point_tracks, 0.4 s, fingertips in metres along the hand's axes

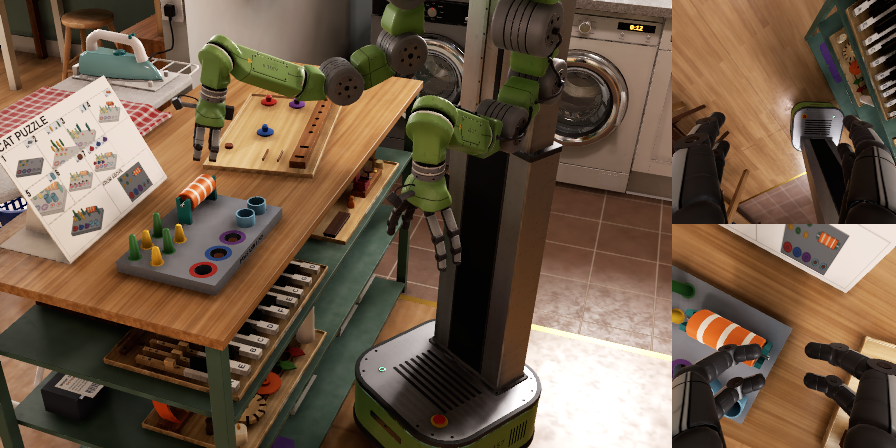R -319 -166 1943, -22 84 49, -14 -52 84, 42, tips 18 -29 131, 18 29 131, -18 29 131, -18 -29 131. L 165 37 1537, 0 85 53, -58 -43 69, 126, tips 18 74 147, 18 -74 147, -18 -74 147, -18 74 147. Base. Camera 1016, 1 -85 -53
0: (209.9, 108.6, 1.884)
1: (202.6, 160.0, 1.917)
2: (202.4, 148.3, 1.969)
3 thumb: (0.018, -0.029, 0.131)
4 index: (0.018, 0.029, 0.131)
5 middle: (-0.018, 0.029, 0.131)
6 ring: (-0.018, -0.029, 0.131)
10: (426.0, 187.3, 1.473)
11: (397.7, 225.7, 1.587)
12: (447.9, 260.2, 1.486)
13 thumb: (0.018, 0.074, 0.147)
14 index: (0.018, -0.074, 0.147)
15 middle: (-0.018, -0.074, 0.147)
16 ring: (-0.018, 0.074, 0.147)
base: (0.000, 0.000, 0.000)

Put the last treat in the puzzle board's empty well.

0: (217.8, 98.2, 1.976)
1: (207.2, 146.0, 2.015)
2: (212.6, 135.0, 2.067)
10: (426.0, 187.2, 1.473)
11: (397.7, 225.7, 1.587)
12: (447.9, 260.1, 1.486)
